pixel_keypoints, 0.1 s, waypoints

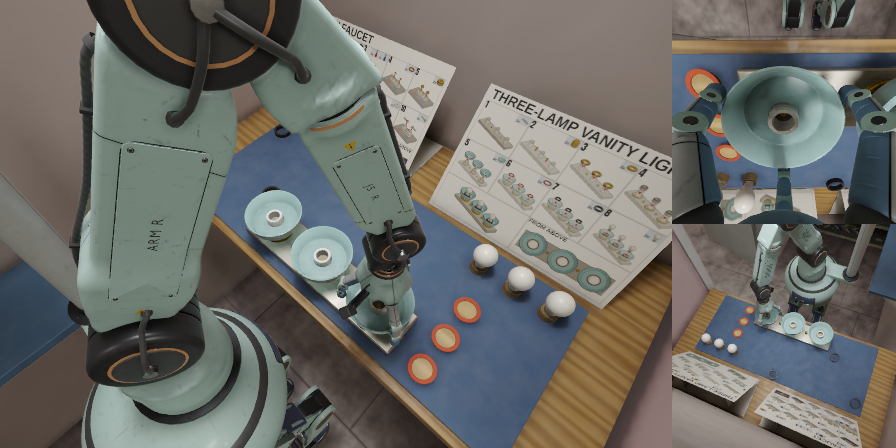R 84 147 676, 4 57 82, -28 -78 55, 133, tips 0 -77 147, 64 37 147, -63 37 147. Base. Camera 743, -4 -57 -82

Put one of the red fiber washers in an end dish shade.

R547570499558672497529560501t500500500i504502500m497502500
